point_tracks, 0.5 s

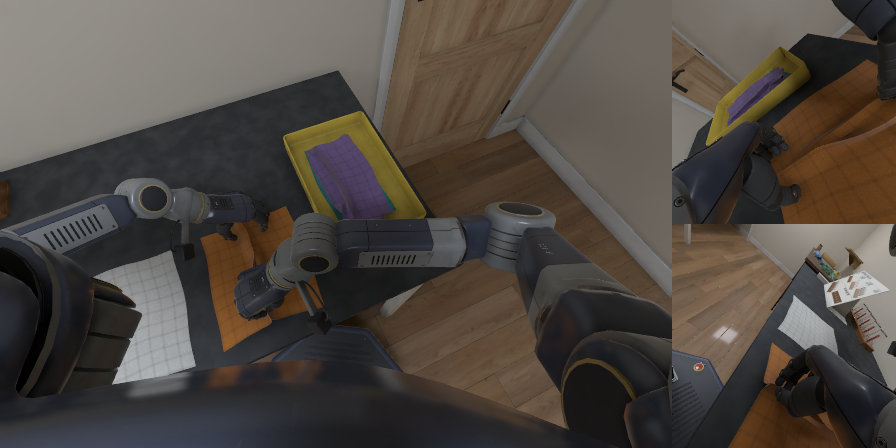R -134 165 593, -1 43 90, -94 31 -16, 0, tips 16 44 122, 21 58 126, 5 55 124, -13 52 122, -27 54 110. L -203 17 697, 1 43 90, -91 37 -17, 52, tips 14 -13 124, 21 -80 126, 4 -80 125, -13 -81 122, -28 -83 109. Base. Head 6 64. Camera 653, 0 -43 -90
0: (252.3, 293.6, 0.484)
1: (271.6, 305.3, 0.594)
2: (261.7, 308.9, 0.591)
3: (0.016, 0.044, 0.122)
4: (0.021, 0.058, 0.126)
5: (0.005, 0.055, 0.124)
6: (-0.013, 0.052, 0.122)
7: (-0.027, 0.054, 0.110)
10: (229.8, 205.1, 0.589)
11: (231.4, 236.4, 0.691)
12: (261.6, 224.6, 0.703)
13: (0.014, -0.013, 0.124)
14: (0.021, -0.080, 0.126)
15: (0.004, -0.080, 0.125)
16: (-0.013, -0.081, 0.122)
17: (-0.028, -0.083, 0.109)
base: (0.000, 0.000, 0.000)
head: (0.101, 1.120)

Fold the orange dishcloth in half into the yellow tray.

3: (0.018, 0.056, 0.117)
4: (0.020, 0.047, 0.121)
5: (0.005, 0.053, 0.123)
10: (230.3, 206.2, 0.592)
11: (232.7, 236.7, 0.695)
12: (260.9, 225.7, 0.706)
13: (0.016, -0.017, 0.124)
14: (0.021, -0.078, 0.126)
16: (-0.013, -0.077, 0.122)
17: (-0.028, -0.079, 0.109)
head: (0.101, 1.119)
